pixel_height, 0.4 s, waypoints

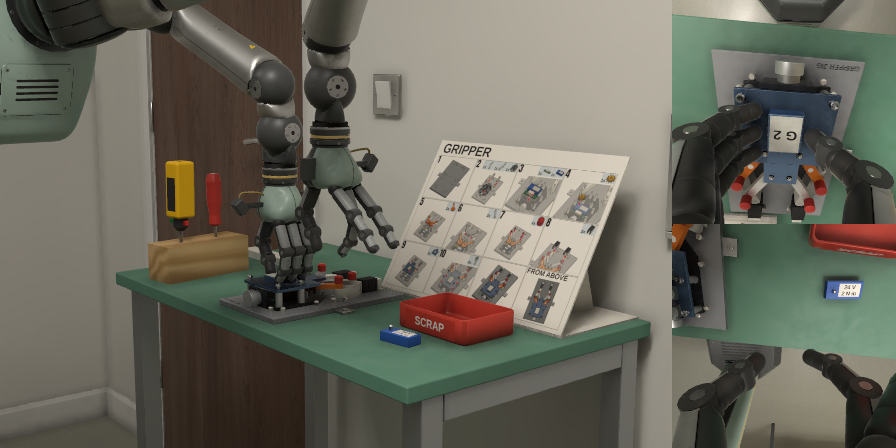R -10 270 1433, -1 100 0, 75 1 -66, 35, tips 0 -27 145, 23 102 129, 0 26 147, -23 102 129. L -95 348 1608, -1 100 0, -61 0 80, 41, tips 0 29 144, 23 -29 147, 0 -29 147, -23 -28 146. Base. Camera 414, 0 17 99, 100 0 0

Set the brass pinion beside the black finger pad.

R329242144500500500501t500499501i500500500m500500500r500500500 L279271062500500500494t500497501i500506500m500505500r500504501 B500500500
